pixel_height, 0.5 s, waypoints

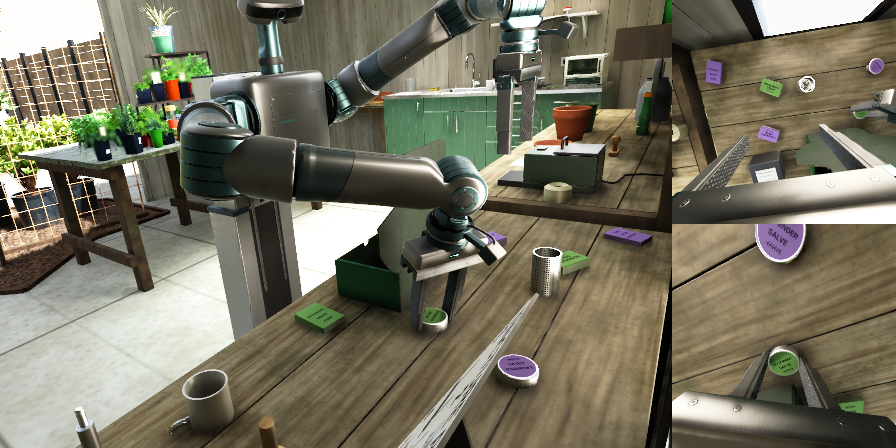R 129 431 678, -10 97 24, -92 0 -39, 54. L 342 180 893, 0 100 0, -61 0 -79, 128. Base. Camera 449, -3 34 94, 100 9 0

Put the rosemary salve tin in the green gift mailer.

R401315047500521500490 L528161225499471492484 B500500500
